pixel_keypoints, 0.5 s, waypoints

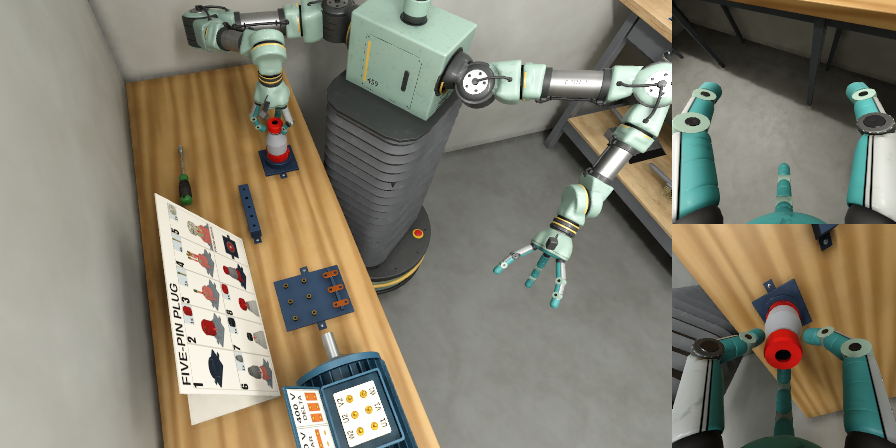R -172 -279 1172, -6 54 84, -78 -55 30, 50, tips 0 -33 146, 29 17 146, -29 17 147. L 474 150 1039, -47 87 17, -88 -46 -5, 142, tips 0 82 147, 71 -41 147, -71 -41 147. Base. Camera 992, 6 -55 -84

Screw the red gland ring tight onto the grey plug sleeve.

R435299500442356502433343498t500524491i471484487m529483486 B500500500
